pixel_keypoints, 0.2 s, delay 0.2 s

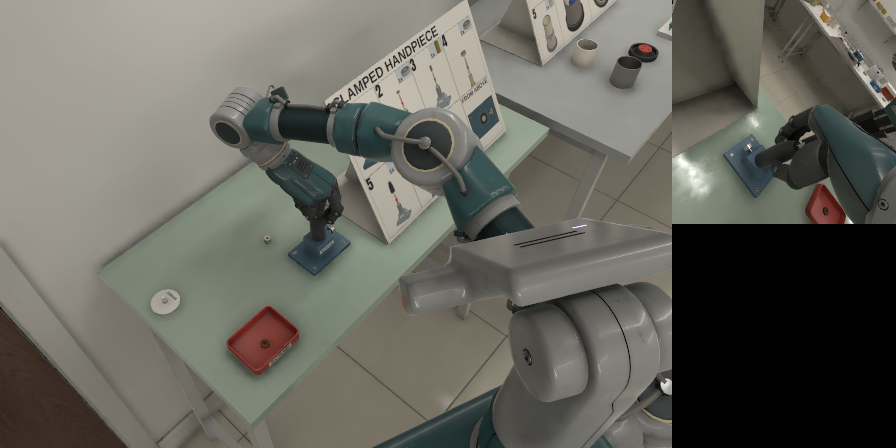R -35 -21 996, 3 64 76, 94 24 -24, 21, tips 15 29 124, 24 65 125, 6 65 125, -10 43 56, -22 42 51. Base. Camera 864, -3 -64 -77

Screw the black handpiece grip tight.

R475406501472478499486483502t500504499i500497499m500497499r500500500l500500500 B500500500
